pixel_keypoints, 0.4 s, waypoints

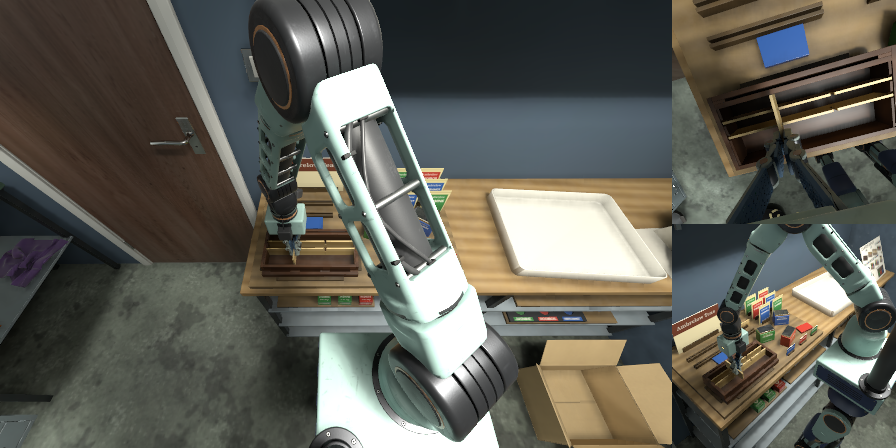R -127 77 786, 0 59 81, 100 0 0, 3. Base. Head 0 55. Camera 1581, 0 -57 -82

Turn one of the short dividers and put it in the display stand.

R453506510456539509460539509 B500501500 E503499
